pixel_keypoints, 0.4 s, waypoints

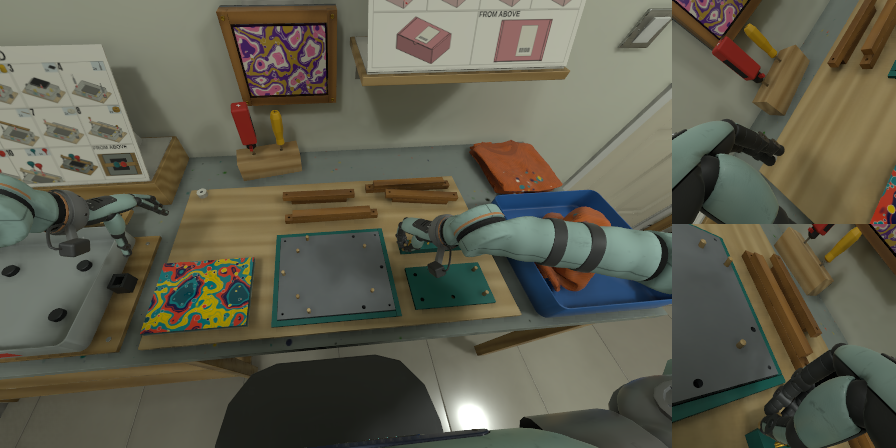R 162 51 577, -2 57 82, -57 -68 46, 0, tips 13 33 104, 17 45 105, 3 46 105. L -372 13 483, -1 58 82, -27 78 -56, 81, tips 13 10 103, 18 -89 104, 3 -90 105. Base. Camera 572, 1 -58 -82

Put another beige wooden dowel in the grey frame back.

R535468562532520549526509554t500504499i501498498m500498499 L261444498291541499327479499 B500501500
